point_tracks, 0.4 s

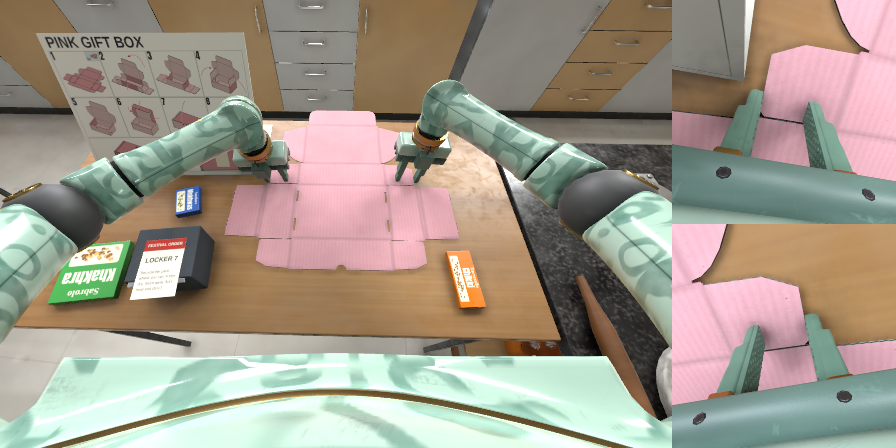R 182 -121 670, -9 49 87, 100 6 7, 37. L -152 -120 667, 9 29 95, 100 -3 -9, 37. Base. Head 0 60. Camera 1336, 0 -50 -87
0: (424.9, 139.4, 0.566)
1: (395.6, 174.8, 0.667)
2: (417.5, 176.4, 0.672)
10: (257.3, 149.3, 0.553)
11: (286.0, 175.1, 0.665)
12: (264.1, 176.2, 0.670)
base: (0.000, 0.000, 0.000)
head: (-0.001, 1.052)

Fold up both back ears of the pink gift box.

0: (426.9, 136.1, 0.559)
1: (395.0, 171.9, 0.658)
2: (416.4, 174.2, 0.665)
10: (256.6, 145.7, 0.546)
11: (287.5, 172.0, 0.656)
12: (266.1, 173.7, 0.663)
head: (-0.003, 1.051)
